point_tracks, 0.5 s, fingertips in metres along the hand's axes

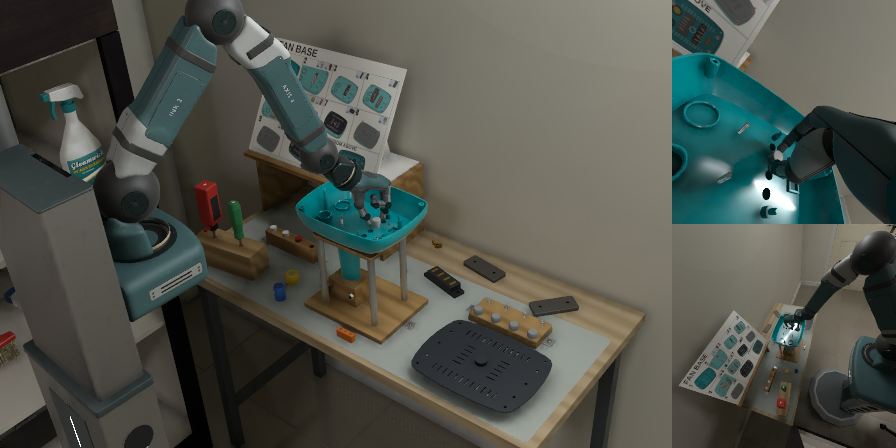R 86 -14 1749, 15 83 54, 85 -39 36, 8, tips 15 31 124, 15 63 126, 7 45 63. Base. Camera 1194, -7 -84 -54
0: (367.9, 168.2, 1.684)
1: (369.6, 218.8, 1.744)
2: (380.3, 213.9, 1.754)
3 thumb: (0.015, 0.031, 0.124)
4 index: (0.015, 0.063, 0.126)
5 middle: (0.007, 0.045, 0.063)
base: (0.000, 0.000, 0.000)

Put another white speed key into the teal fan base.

0: (367.0, 147.2, 1.657)
1: (367.5, 199.9, 1.716)
2: (381.0, 193.8, 1.728)
3 thumb: (0.015, 0.026, 0.124)
4 index: (0.015, 0.068, 0.126)
5 middle: (0.007, 0.044, 0.069)
